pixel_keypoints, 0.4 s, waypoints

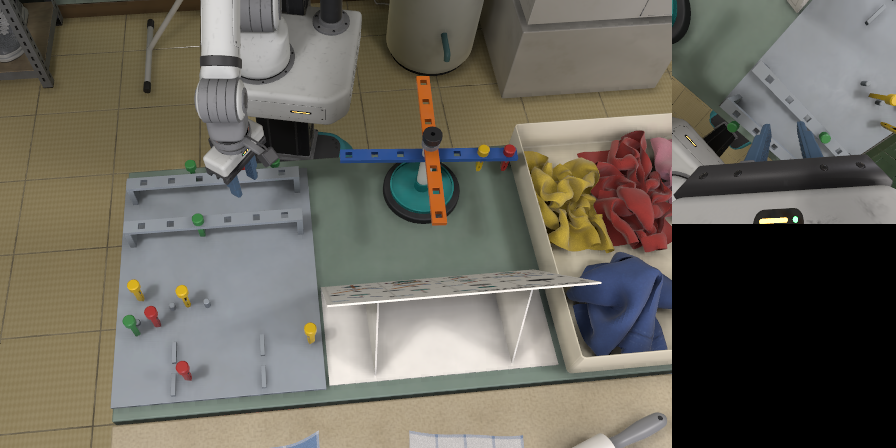R -170 -78 1262, 4 52 85, -55 72 -41, 37. Camera 1208, 1 -50 -87

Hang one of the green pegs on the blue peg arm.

R348418507369457508349488508
